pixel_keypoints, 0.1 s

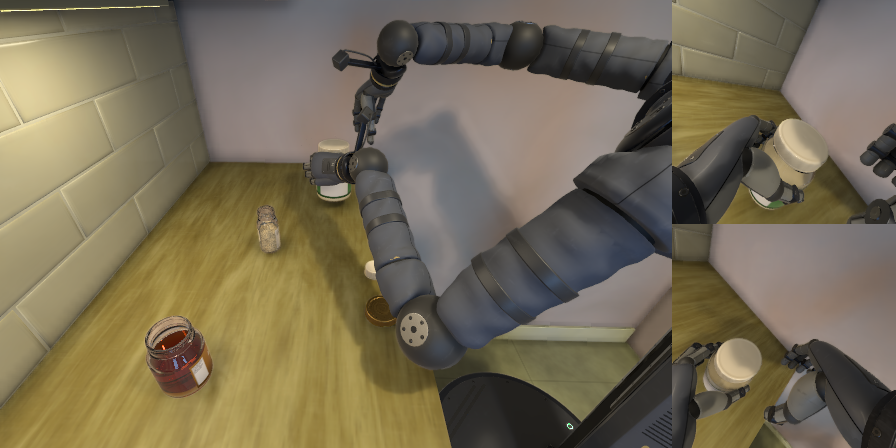R 69 -221 770, 0 82 57, -25 -55 79, 69, tips 16 4 125, 21 87 126, 4 89 126, -13 89 122, -28 88 109. L -6 -148 809, 17 -8 98, 98 11 -16, 82, tips 13 1 125, 20 -95 126, 3 -96 126, -13 -93 122, -28 -95 107. Camera 450, 1 -82 -57

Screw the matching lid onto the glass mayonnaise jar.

R533284466538376474521359464t499501499i500498500m500495500r500496500l500499501 L461405472495418470462411477t506455496i500522501m501514499r501506500l500500500
